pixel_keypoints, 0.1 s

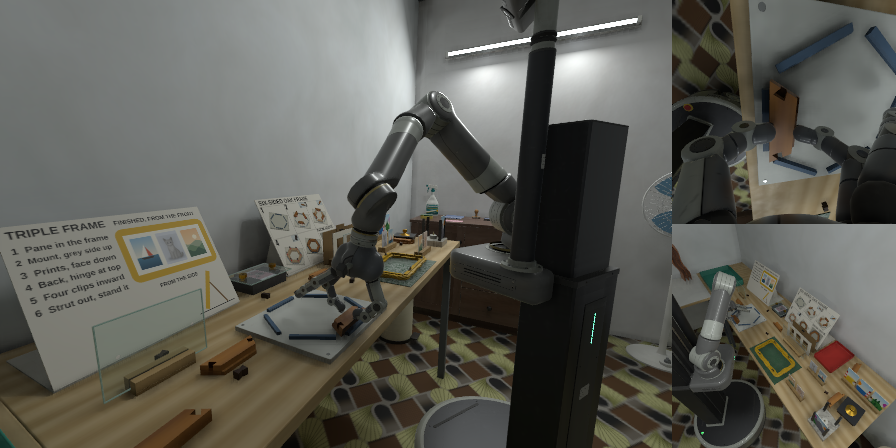R 29 208 733, -17 95 25, -85 -27 46, 21, tips 0 -23 159, 30 124 157, 0 22 160, -30 125 157. Base. Camera 361, 0 -99 -16

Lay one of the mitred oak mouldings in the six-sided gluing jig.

R519556505523636494499620510t500480503i500500500m500509500r500500500 B500500500
